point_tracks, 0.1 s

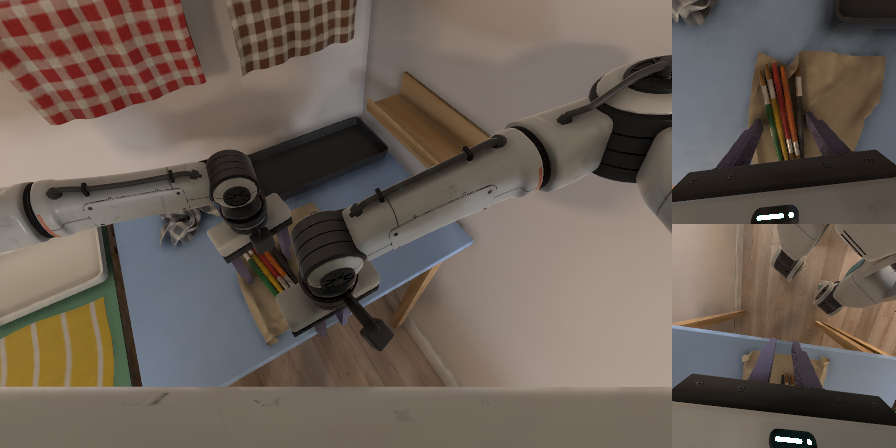R -8 169 508, 0 56 83, -87 41 -27, 29. L -142 85 616, 0 56 83, 78 -52 35, 80. Base. Head 0 56. Camera 573, 0 -56 -83
0: (328.8, 297.2, 0.408)
1: (342.6, 314.7, 0.514)
2: (317.6, 329.2, 0.501)
10: (254.0, 233.1, 0.517)
11: (287.0, 250.6, 0.634)
12: (245.3, 278.0, 0.598)
base: (0.000, 0.000, 0.000)
head: (0.000, 0.976)

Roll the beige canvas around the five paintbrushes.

0: (328.8, 297.3, 0.408)
1: (342.6, 314.7, 0.514)
2: (317.5, 329.3, 0.501)
10: (254.7, 232.3, 0.516)
11: (286.9, 250.4, 0.633)
12: (246.9, 276.7, 0.599)
